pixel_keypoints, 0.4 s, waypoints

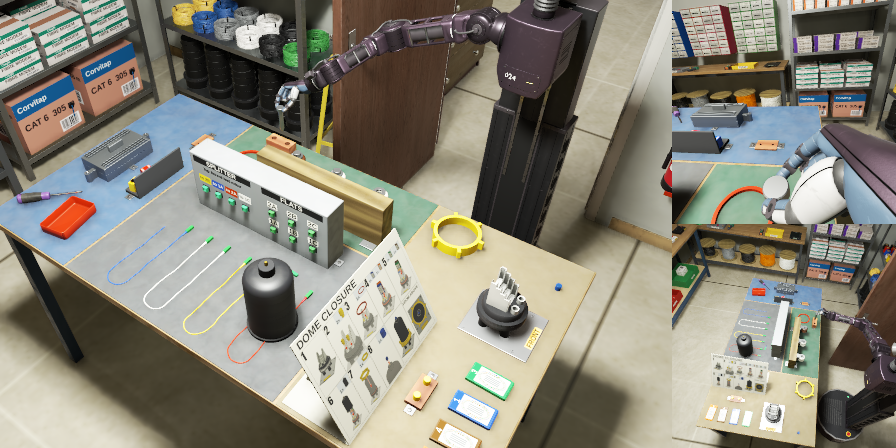R -178 -380 2021, -51 85 14, -70 -50 51, 10, tips 13 24 104, 13 56 105, 6 38 52, -9 36 47, -18 35 43. Base. Camera 1331, 0 -72 -70

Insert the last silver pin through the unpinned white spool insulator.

R490292459479349456474346453t502517495i502484494m500500500r500500500l500500500 B500500500
